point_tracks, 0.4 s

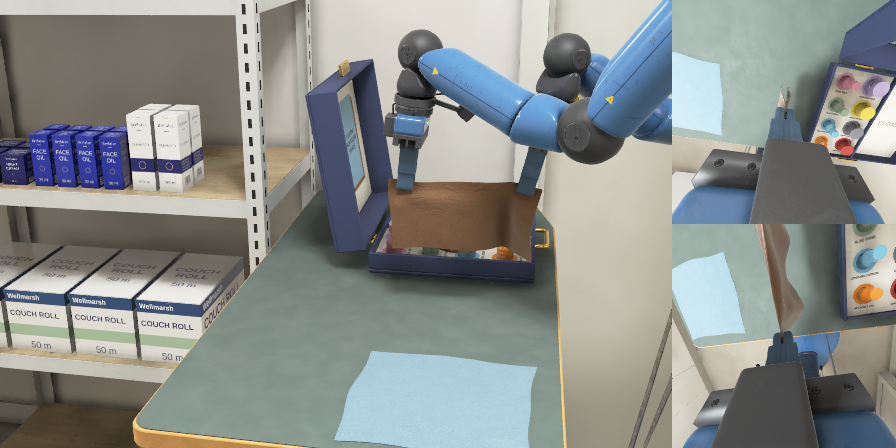R 322 -63 1448, -25 94 22, 22 -17 96, 3. L 121 -74 1491, -8 93 35, 22 -32 92, 3. Base. Camera 661, -2 -94 -33
0: (546.9, 116.8, 1.421)
1: (525.4, 186.6, 1.437)
2: (525.5, 185.0, 1.459)
10: (412.6, 112.8, 1.449)
11: (405.8, 178.5, 1.502)
12: (403.9, 182.1, 1.481)
base: (0.000, 0.000, 0.000)

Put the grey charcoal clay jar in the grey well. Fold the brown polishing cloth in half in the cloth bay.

0: (547.0, 116.6, 1.422)
1: (525.5, 186.5, 1.437)
2: (525.7, 184.7, 1.460)
10: (412.6, 112.6, 1.451)
11: (405.9, 178.2, 1.504)
12: (403.8, 182.1, 1.481)
base: (0.011, -0.102, 0.000)
